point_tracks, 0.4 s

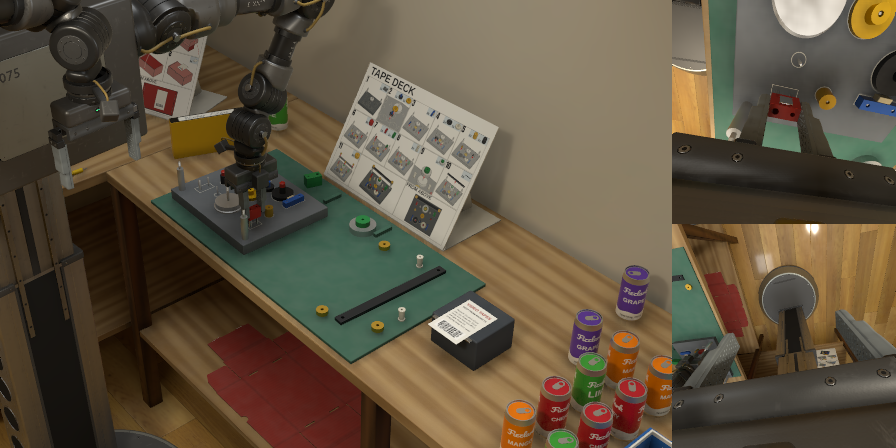R -359 -90 1534, 0 82 57, -72 40 -57, 110. L -185 -33 2243, 0 82 57, 78 -36 52, 32. Base. Camera 1335, 0 -82 -57
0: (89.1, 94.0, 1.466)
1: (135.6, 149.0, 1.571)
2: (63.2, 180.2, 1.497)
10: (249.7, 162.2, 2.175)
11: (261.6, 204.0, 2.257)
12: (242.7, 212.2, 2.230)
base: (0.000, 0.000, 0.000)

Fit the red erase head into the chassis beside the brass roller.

0: (89.2, 94.0, 1.466)
1: (135.6, 149.0, 1.571)
2: (63.3, 180.2, 1.497)
10: (249.8, 166.6, 2.181)
11: (256.0, 210.5, 2.255)
12: (248.6, 213.8, 2.244)
